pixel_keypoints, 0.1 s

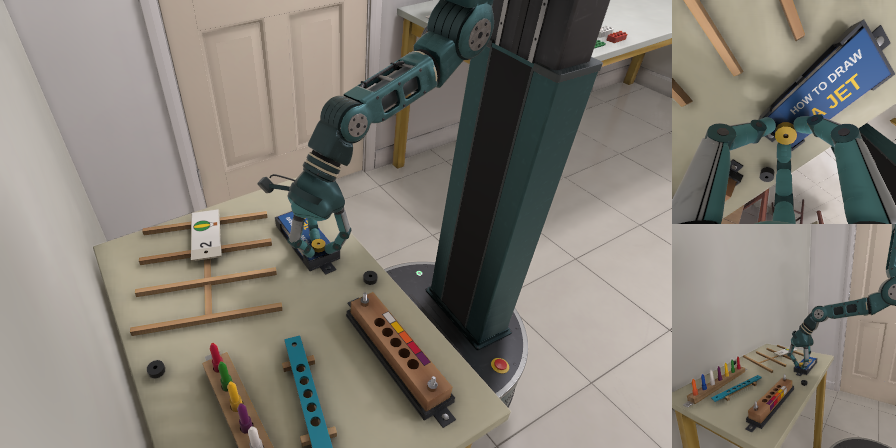R -33 38 924, 1 75 66, 71 -47 53, 26, tips 0 -21 152, 19 11 152, -18 10 152. Base. Camera 678, -1 -75 -66

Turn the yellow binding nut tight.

R479451498471538497491518500t500494500i505503500m495503500 B500500500
